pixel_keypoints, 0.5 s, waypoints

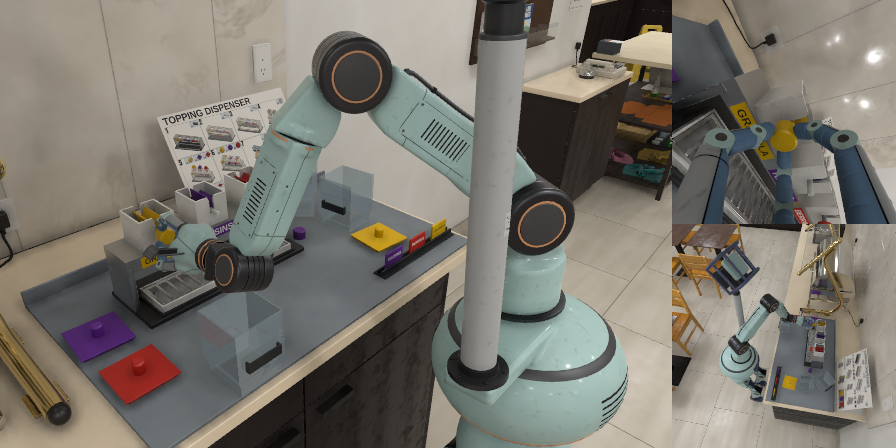R -323 24 1031, -70 -19 69, 47 -85 24, 25, tips 0 -20 145, 16 11 145, -19 11 146. Base. Camera 698, 1 -87 -49

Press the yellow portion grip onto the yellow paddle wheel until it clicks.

R365539497324537496341500499t500493500i507503501m494503501 B500500500
